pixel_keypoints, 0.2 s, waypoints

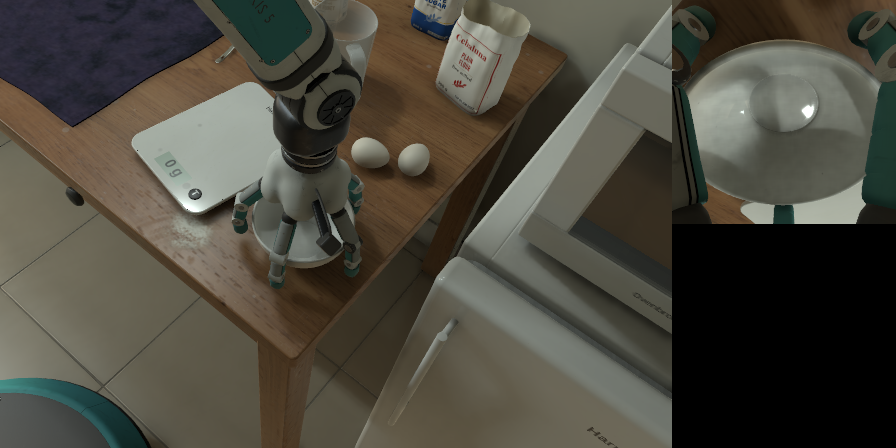R -43 8 762, -9 56 82, -77 -56 29, 142, tips 0 -81 148, 74 -24 148, 46 63 148, -46 63 148, -74 -24 148. Camera 664, 9 -56 -82

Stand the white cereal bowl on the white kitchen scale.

R470424507515566505419458507t500499499i504498499m502503499r498503499l497499499
